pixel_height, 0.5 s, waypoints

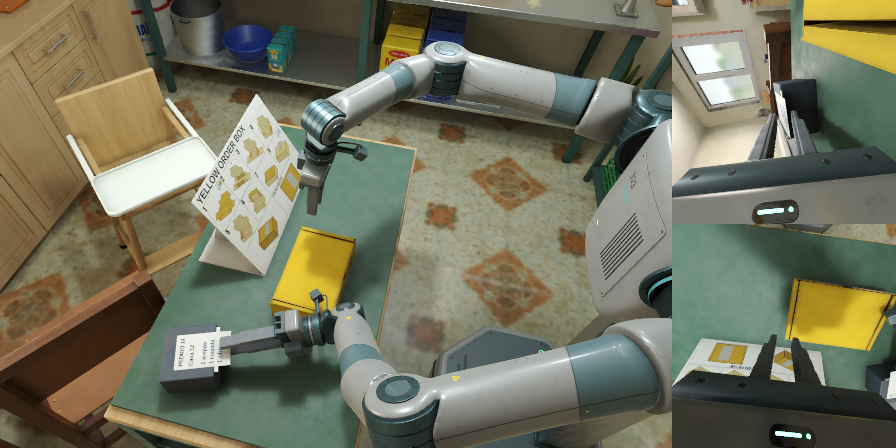R -34 829 705, -9 100 3, -27 0 -96, 28. L -205 910 379, -97 21 -11, 21 98 3, 26. Base. Camera 1004, 2 79 61, 100 -2 0

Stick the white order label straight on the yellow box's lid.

R313203174 L228345093500500500474
